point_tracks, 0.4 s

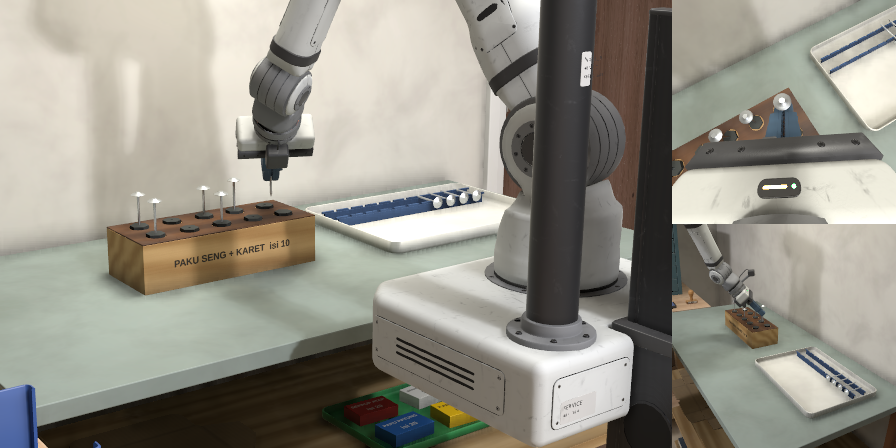R -100 -81 1727, -11 50 86, 99 -5 16, 2. Base. Camera 506, 0 -97 -26
0: (274.9, 126.1, 1.623)
1: (262.7, 170.8, 1.725)
2: (277.0, 170.2, 1.728)
base: (0.000, 0.000, 0.000)

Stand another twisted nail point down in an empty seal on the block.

0: (287.2, 135.3, 1.599)
1: (274.9, 180.1, 1.701)
2: (288.0, 179.5, 1.704)
